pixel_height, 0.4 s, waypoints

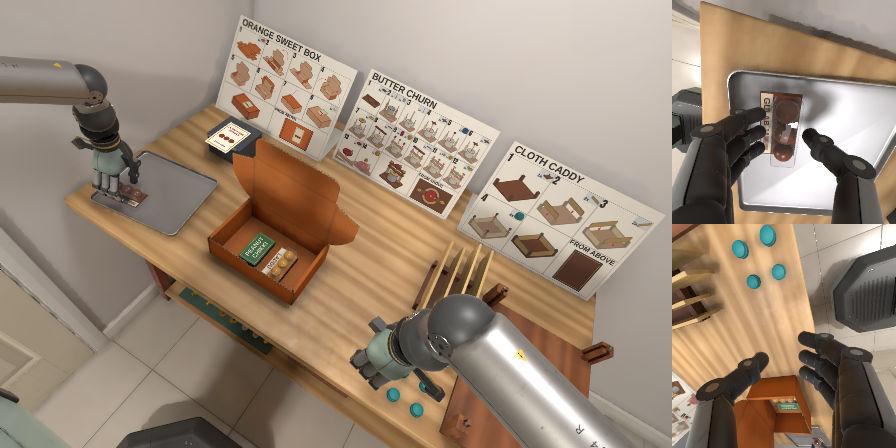R 206 658 205, 0 98 21, -68 16 -71, 34, tips 0 -27 145, 23 25 147, 0 25 146, -23 25 146. L -413 796 643, 1 100 0, 34 0 94, 42, tips 0 31 145, 23 -29 147, 0 -29 147, -23 -30 146. Base. Camera 828, 15 79 59, 98 -19 0

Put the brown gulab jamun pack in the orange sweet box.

R377352170500500500501t500500500i500500500m500500500r500500500 L124185031500500500481t500489500i500511500m500509500r500510500 B500500500
